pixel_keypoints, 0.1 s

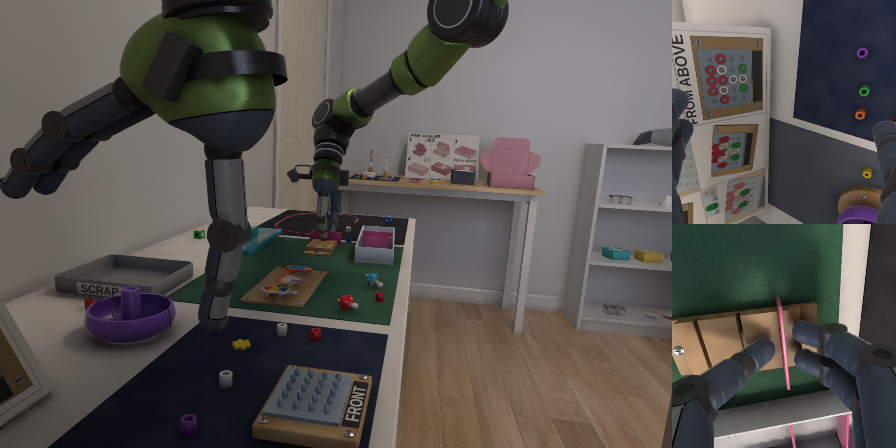R -23 14 991, -3 96 29, 18 -28 94, 13, tips 0 -15 146, 12 15 147, -12 14 147. L -136 10 299, -52 81 27, 82 56 -9, 126, tips 0 75 145, 12 -74 147, -12 -74 147. Base. Camera 233, 4 -98 -19

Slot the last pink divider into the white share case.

R490426500487511504490506496t500505500i500495500m500494500 L372272499379619500202427500 B500500500
